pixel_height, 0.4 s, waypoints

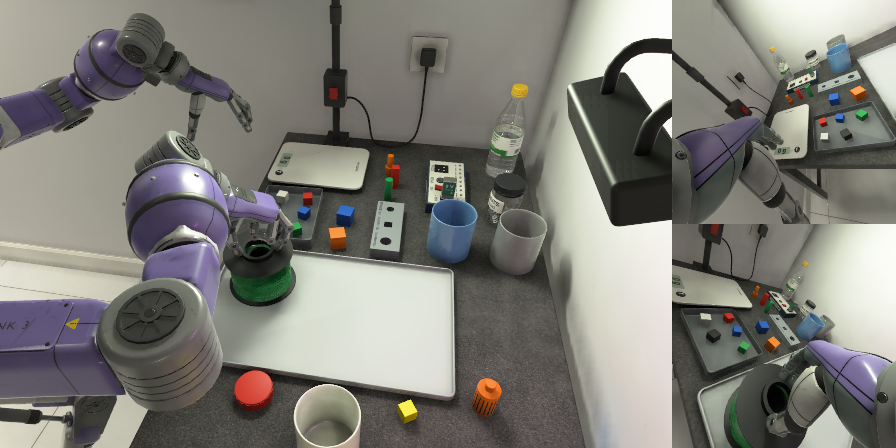R -134 555 593, 0 100 -1, 94 1 35, 49, tips 16 13 124, 24 77 125, 6 77 125, -10 43 56. L -244 498 878, 0 100 0, -94 0 -35, 96, tips 15 12 123, 21 -106 124, 4 -106 125, -13 -107 122. Base. Camera 649, 0 65 76, 100 0 0

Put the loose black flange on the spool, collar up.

R259254070500500500485t501512499i499493499m500495499r500500500 L218130151 B500500500
